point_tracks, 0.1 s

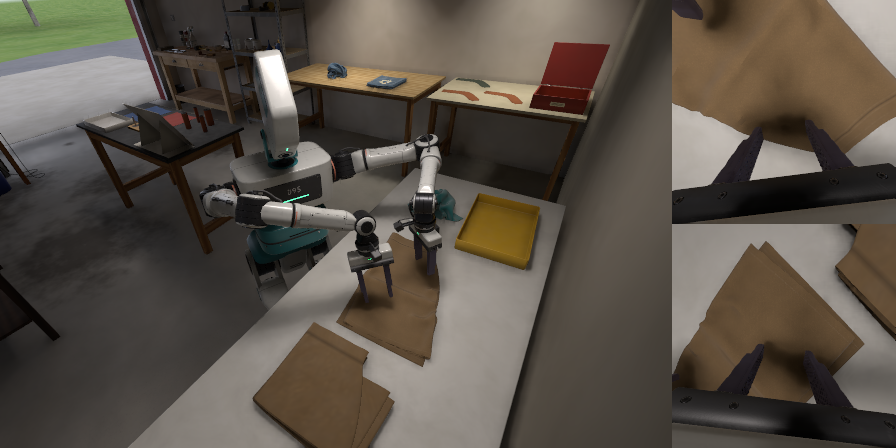R 133 223 1031, 22 88 43, -97 23 3, 66. L 307 136 1131, 17 77 62, -31 -56 77, 70. Base. Camera 872, -5 -79 -61
0: (370.5, 262.4, 0.979)
1: (390.4, 290.8, 1.029)
2: (363.8, 296.9, 1.032)
10: (423.5, 236.7, 1.057)
11: (417.1, 254.2, 1.166)
12: (430.6, 271.1, 1.096)
base: (0.000, 0.000, 0.000)

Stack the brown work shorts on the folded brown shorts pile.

0: (369.4, 258.2, 0.995)
1: (388.4, 287.4, 1.043)
2: (361.7, 290.6, 1.055)
10: (427.4, 241.6, 1.038)
11: (417.7, 259.1, 1.147)
12: (434.6, 275.7, 1.081)
